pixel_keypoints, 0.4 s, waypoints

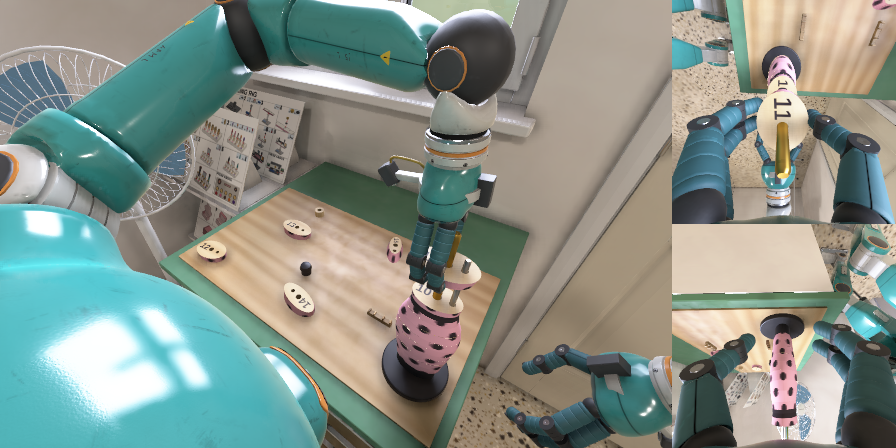R 265 232 413, -46 45 77, -56 52 -64, 64, tips 0 -41 145, 12 40 147, -12 40 147. L 136 50 393, 11 80 59, 59 -53 61, 46, tips 0 31 145, 12 -30 146, -12 -33 147. Base. Camera 564, -1 -78 -63

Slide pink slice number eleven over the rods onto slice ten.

R796746500695710504686796496m500500500 L578456607603558523592589555t500492498i500507499m500509498 B500500500
